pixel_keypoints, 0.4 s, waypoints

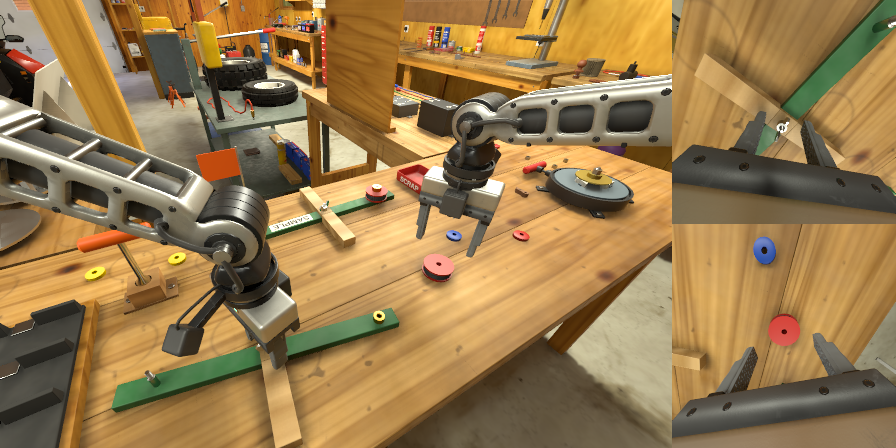R 194 28 505, 0 80 61, 84 33 -43, 78. L -98 168 398, 0 80 61, -73 -42 55, 50. Base. Camera 411, 0 -79 -61

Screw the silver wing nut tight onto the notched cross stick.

R626432500 L413591499403683439454670561 B500500500
